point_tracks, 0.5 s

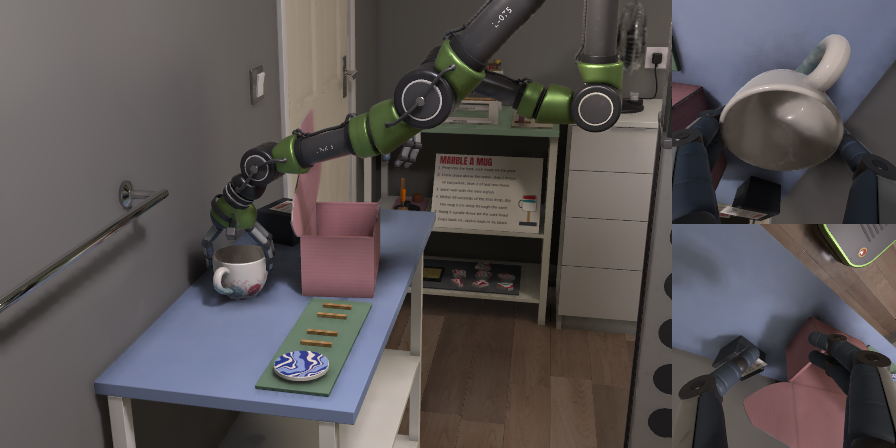R 136 -152 1944, -26 95 18, 45 28 -85, 54, tips 0 -36 146, 12 35 146, -12 35 146. L -196 75 1702, 3 84 54, -100 0 6, 102, tips 0 59 146, 12 -60 147, -12 -60 147. Base. Camera 702, -2 -94 -33
0: (408.0, 106.8, 1.922)
1: (385.9, 153.9, 1.975)
2: (402.1, 160.9, 1.912)
3: (0.000, -0.036, 0.146)
4: (0.012, 0.035, 0.146)
5: (-0.012, 0.035, 0.146)
10: (232.3, 209.6, 1.637)
11: (208.5, 260.0, 1.706)
12: (268.2, 260.1, 1.698)
13: (0.000, 0.059, 0.146)
14: (0.012, -0.060, 0.147)
15: (-0.012, -0.060, 0.147)
base: (0.000, 0.000, 0.000)

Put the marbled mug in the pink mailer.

0: (408.3, 106.7, 1.922)
1: (386.1, 153.8, 1.975)
2: (402.4, 160.8, 1.912)
3: (0.000, -0.036, 0.145)
10: (230.7, 162.6, 1.588)
11: (208.7, 216.8, 1.653)
12: (263.4, 215.8, 1.652)
13: (0.000, 0.041, 0.149)
14: (0.012, -0.041, 0.148)
15: (-0.012, -0.041, 0.148)
